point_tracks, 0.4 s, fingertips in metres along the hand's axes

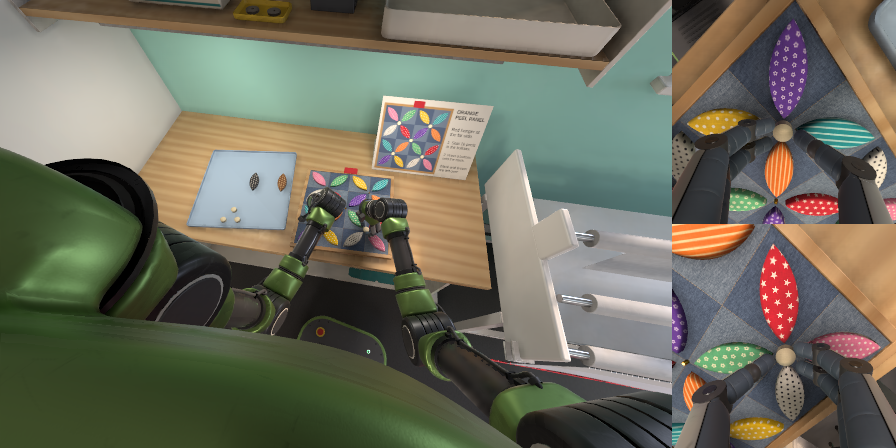R 117 13 941, 0 46 89, 60 71 -37, 22, tips 0 -19 145, 12 19 146, -12 20 147. L -62 -8 952, 0 46 89, -60 -71 37, 21, tips 0 19 144, 12 -18 146, -12 -19 146. Base. Camera 882, 0 -46 -89
0: (369.3, 210.6, 0.834)
1: (361.9, 222.5, 0.948)
2: (368.9, 230.2, 0.933)
3 thumb: (0.000, -0.019, 0.145)
4 index: (0.012, 0.019, 0.146)
5 middle: (-0.012, 0.020, 0.147)
10: (317.2, 204.7, 0.845)
11: (316.1, 217.4, 0.959)
12: (322.2, 224.7, 0.944)
13 thumb: (0.000, 0.019, 0.144)
14 index: (0.012, -0.018, 0.146)
15 middle: (-0.012, -0.019, 0.146)
base: (0.000, 0.000, 0.000)

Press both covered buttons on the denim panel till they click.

0: (373.2, 211.6, 0.813)
1: (364.5, 222.9, 0.929)
2: (373.0, 232.4, 0.911)
3 thumb: (0.000, -0.024, 0.145)
4 index: (0.012, 0.022, 0.146)
5 middle: (-0.012, 0.022, 0.147)
10: (319.6, 205.6, 0.823)
11: (317.8, 217.8, 0.939)
12: (325.1, 226.7, 0.921)
13 thumb: (0.000, 0.023, 0.145)
14 index: (0.012, -0.022, 0.146)
15 middle: (-0.012, -0.021, 0.146)
